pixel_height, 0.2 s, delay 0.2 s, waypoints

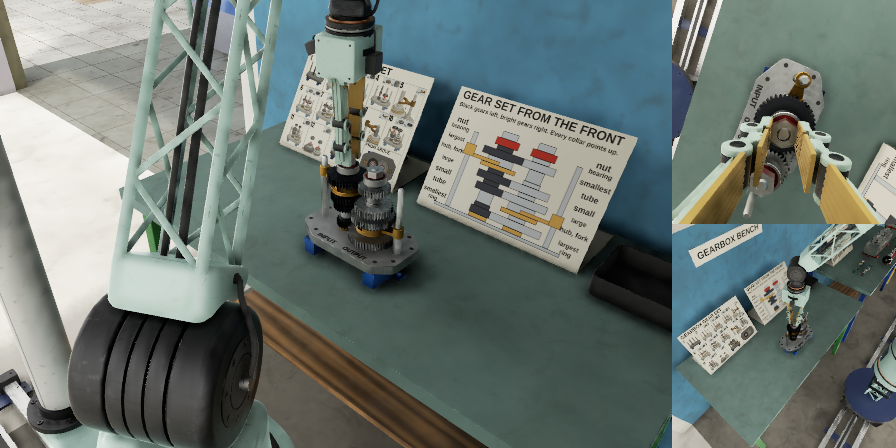R 25 553 1105, 0 100 0, 48 1 88, 29. Camera 798, 0 55 83, 100 0 0

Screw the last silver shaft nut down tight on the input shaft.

R347148245500541500490
